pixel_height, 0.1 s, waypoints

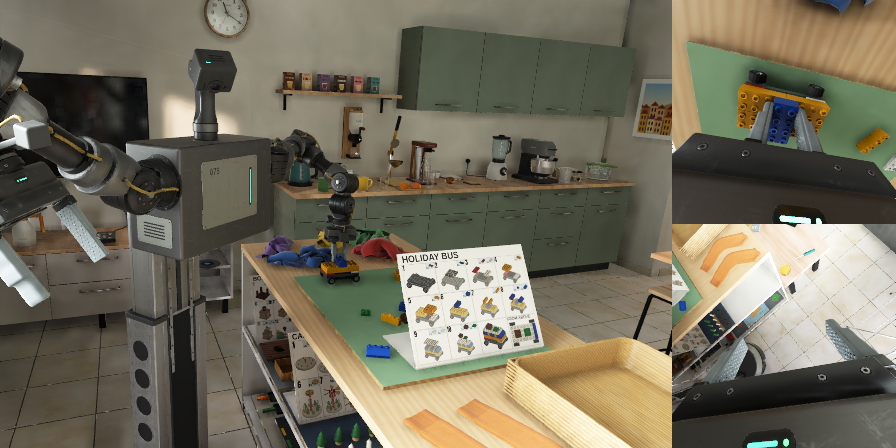R -295 213 545, 56 83 1, -8 6 -99, 110. L 41 613 1805, 0 100 0, 93 0 36, 30. Base. Camera 702, 1 26 97, 100 -5 0

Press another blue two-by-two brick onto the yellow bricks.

R070268489500500500500 L338258085500500500470 B500500500
